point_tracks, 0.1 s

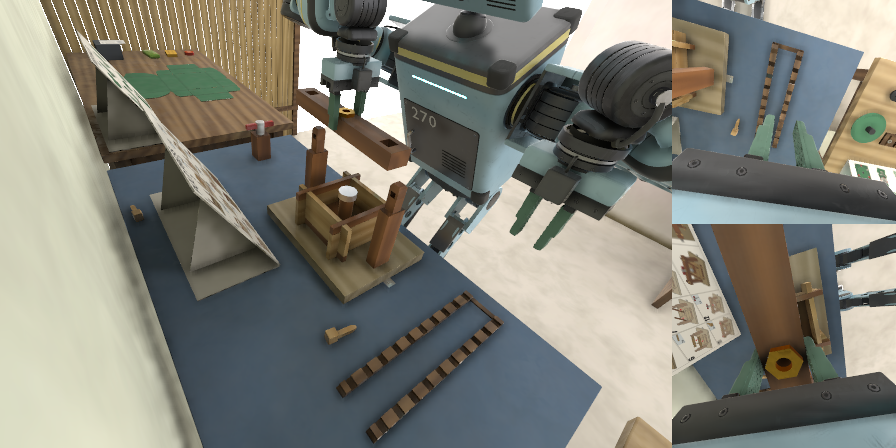R 19 -220 658, -11 75 65, 83 -30 48, 50. L 285 14 449, -10 76 64, 61 56 -57, 26. Base. Camera 567, 11 -75 -65
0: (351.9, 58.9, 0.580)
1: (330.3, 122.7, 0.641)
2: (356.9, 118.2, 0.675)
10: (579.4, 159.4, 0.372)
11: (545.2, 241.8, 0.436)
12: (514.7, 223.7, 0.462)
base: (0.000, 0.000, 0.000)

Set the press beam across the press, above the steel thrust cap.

0: (364.4, 72.7, 0.574)
1: (343.8, 135.6, 0.637)
2: (365.4, 130.6, 0.667)
10: (579.6, 159.4, 0.372)
11: (545.2, 241.8, 0.436)
12: (514.8, 223.7, 0.462)
